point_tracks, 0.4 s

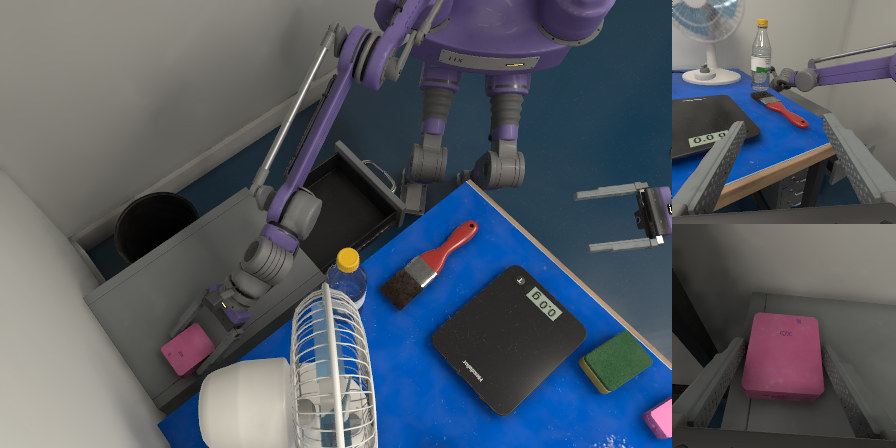R -274 235 1075, -64 72 27, -64 -69 33, 80. L 424 -4 963, -99 12 1, -11 -96 27, 80. Camera 1707, 1 -45 -89
0: (226.8, 305.1, 1.042)
1: (204.0, 369.4, 1.058)
2: (174.6, 328.5, 1.091)
10: (658.6, 212.3, 0.961)
11: (580.5, 192.5, 0.976)
12: (594.1, 249.4, 0.949)

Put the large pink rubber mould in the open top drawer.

0: (226.8, 305.1, 1.042)
1: (197.9, 361.1, 1.065)
2: (180.2, 336.5, 1.085)
